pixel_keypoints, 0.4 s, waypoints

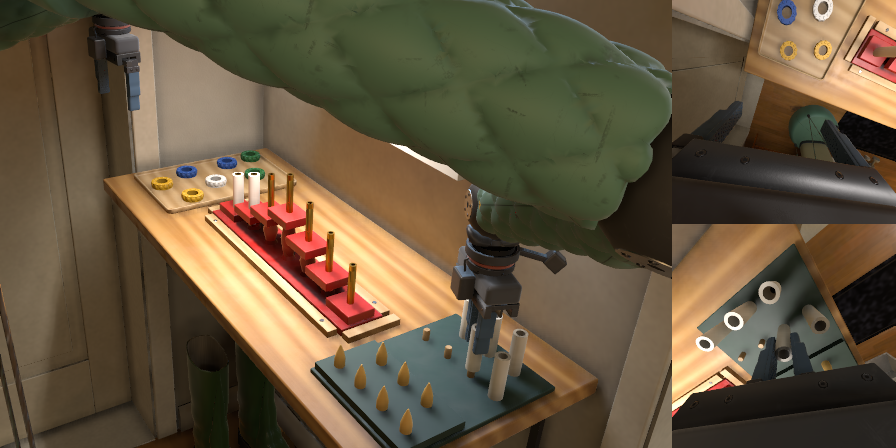R 197 160 1030, -5 88 46, 20 46 -86, 19. L -415 -245 1410, -6 88 46, 66 38 -64, 110. Base. Camera 684, 5 -88 -47

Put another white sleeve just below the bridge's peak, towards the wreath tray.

R639487489621592488630612491 L278213500300321500266293500 B500500500
